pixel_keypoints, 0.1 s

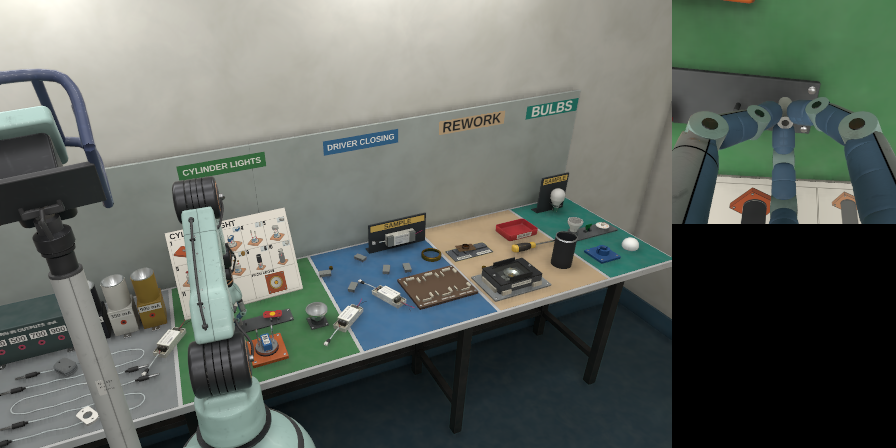R -335 314 1581, 6 87 50, -99 1 10, 6, tips 0 -10 146, 10 6 146, -10 5 146. Base. Camera 1082, -5 -87 -49

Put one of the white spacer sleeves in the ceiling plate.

R388591492398637492393637492t500508495i489494493m511494493 B500500500
